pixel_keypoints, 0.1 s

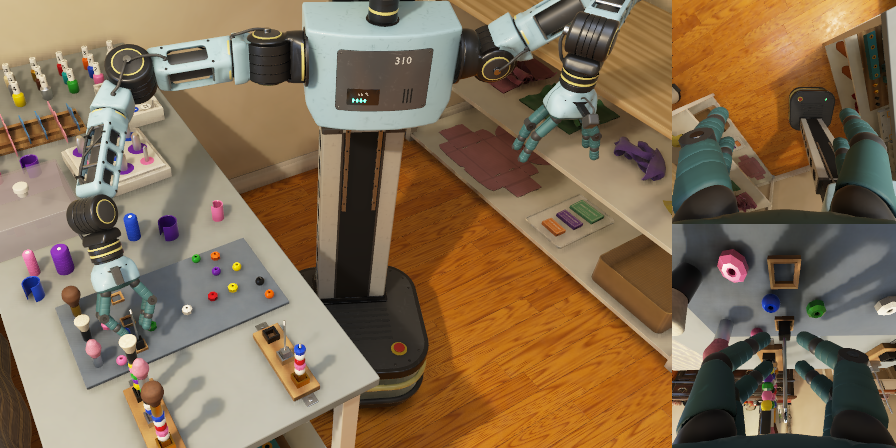R -382 190 1268, 27 94 20, 85 -33 40, 26, tips 18 -22 131, 19 21 131, -19 21 131, -19 -21 131. L 400 -137 1226, -4 73 68, -99 4 -10, 112, tips 19 66 131, 19 -66 131, -19 -66 131, -19 66 131. Base. Camera 1076, 4 -73 -68

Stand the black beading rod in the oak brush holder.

R277562500287657500310643500t500500500i500501500m500500500r500500500 L735300501683387500752384501 B500500500
